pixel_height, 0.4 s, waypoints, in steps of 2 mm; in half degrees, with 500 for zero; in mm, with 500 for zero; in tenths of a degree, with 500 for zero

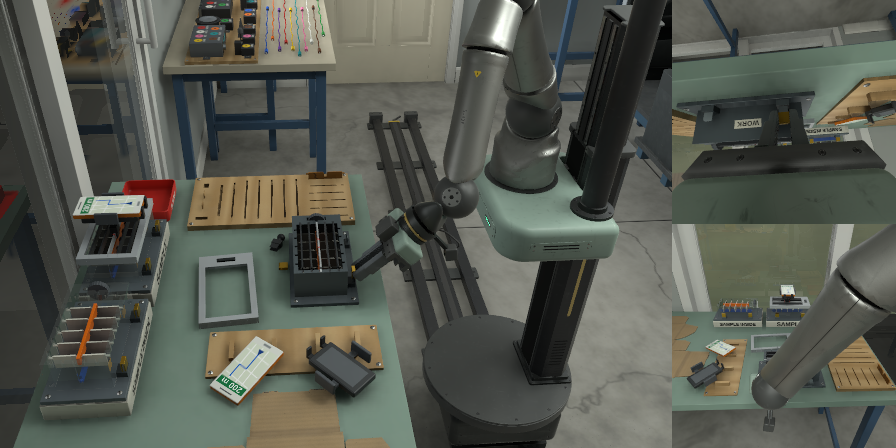R 51 782 946, -72 69 -5, 7 0 -100, 15. Base. Camera 1674, 1 58 81, 100 -1 0

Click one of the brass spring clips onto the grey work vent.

R359270445500500500485
